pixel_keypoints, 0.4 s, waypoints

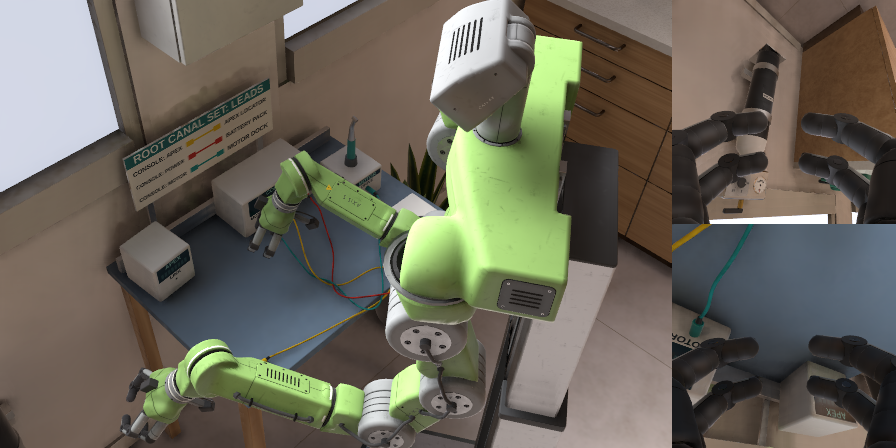R -169 36 1801, -39 55 74, -17 75 -64, 36, tips 18 -26 130, 18 26 131, -18 26 131, -18 -26 131. L -372 349 1463, -67 44 60, -4 79 -62, 24, tips 18 20 130, 18 -20 131, -18 -20 131, -18 20 131. Base. Camera 1445, 0 -69 -73

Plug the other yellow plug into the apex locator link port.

R437558435421587438428624439t500499500i500500500m500500500r500500500 L334750500297799499301762501i500501500m500500500r500500500 B500500500
